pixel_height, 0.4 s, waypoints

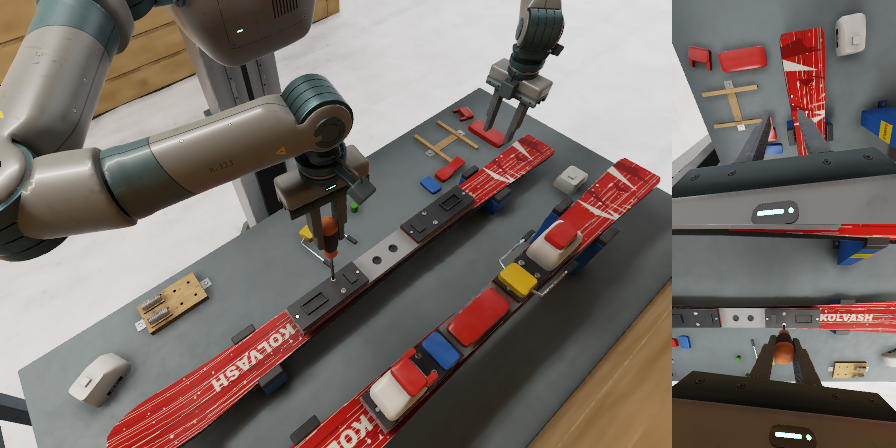R -36 540 360, 0 100 0, -87 0 -50, 29. L 385 657 744, 0 100 0, 62 0 -78, 50. Base. Camera 801, -3 81 58, 100 4 0

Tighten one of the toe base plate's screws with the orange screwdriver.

R328237256501625499471 L498131144 B500500500
